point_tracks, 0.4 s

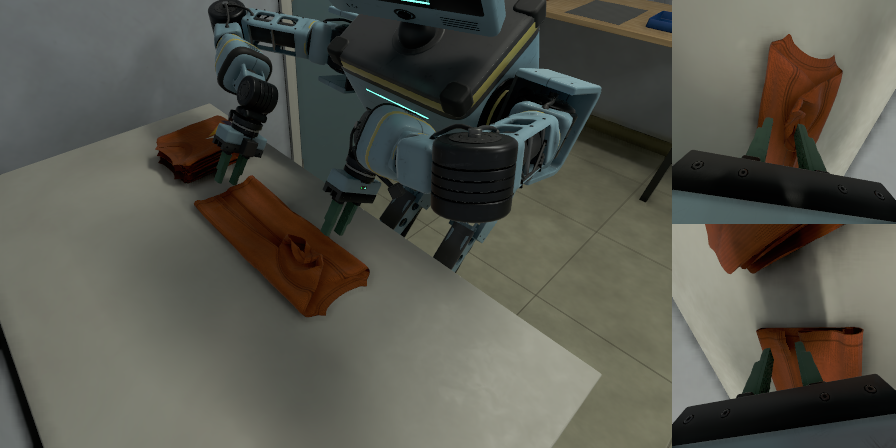R -261 -109 991, -41 86 30, 63 3 78, 31. L -5 9 846, -39 86 33, -65 0 -76, 31. Base. Camera 1443, 0 -74 -67
0: (243.1, 130.8, 0.956)
1: (216.7, 176.2, 0.971)
2: (234.6, 178.7, 1.011)
10: (357.0, 174.9, 0.806)
11: (324.3, 227.7, 0.826)
12: (340.8, 227.6, 0.865)
base: (0.000, 0.000, 0.000)

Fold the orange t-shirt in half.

0: (237.7, 118.9, 0.929)
1: (215.7, 167.4, 0.957)
2: (234.7, 168.0, 0.995)
10: (355.0, 161.7, 0.780)
11: (325.9, 217.6, 0.812)
12: (343.7, 215.3, 0.849)
